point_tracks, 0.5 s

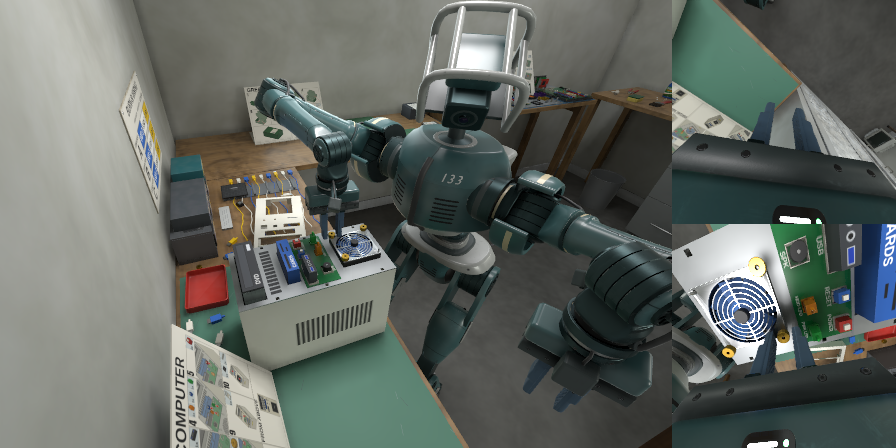R -10 19 777, -2 79 61, -96 16 -24, 23. L 277 221 435, -2 79 61, 78 39 -49, 27. Base. Camera 759, 2 -80 -60
0: (331.1, 187.1, 0.704)
1: (339.3, 229.4, 0.782)
2: (321.7, 232.5, 0.771)
10: (589.9, 337.4, 0.362)
11: (565.2, 402.1, 0.423)
12: (526.6, 379.4, 0.446)
base: (0.000, 0.000, 0.000)

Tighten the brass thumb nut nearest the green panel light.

0: (331.3, 187.1, 0.704)
1: (332.2, 225.6, 0.793)
2: (329.2, 236.8, 0.759)
10: (590.1, 337.1, 0.362)
11: (565.4, 401.9, 0.423)
12: (526.8, 379.2, 0.446)
